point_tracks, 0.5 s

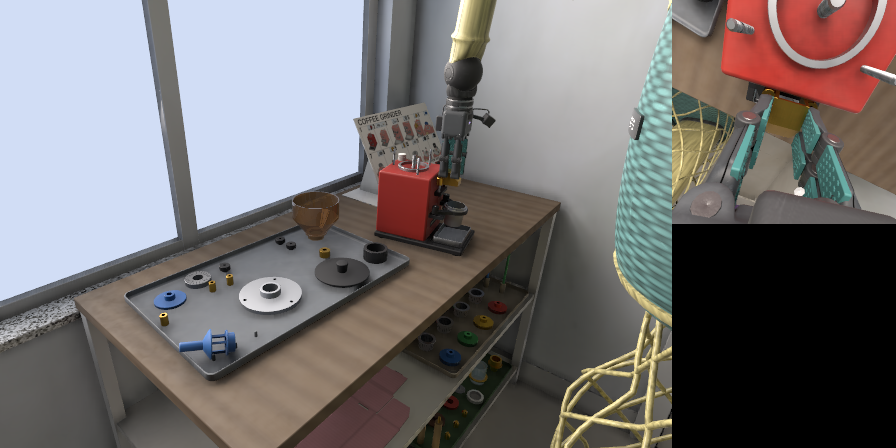R 293 -140 1132, 0 91 41, 47 -36 80, 32. Base. Camera 1327, 1 -91 -42
0: (456.6, 119.7, 1.083)
1: (448.3, 170.2, 1.111)
2: (453.7, 164.8, 1.153)
base: (0.000, 0.000, 0.000)

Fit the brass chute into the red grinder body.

0: (456.3, 122.2, 1.085)
1: (448.4, 172.0, 1.118)
2: (452.8, 167.6, 1.151)
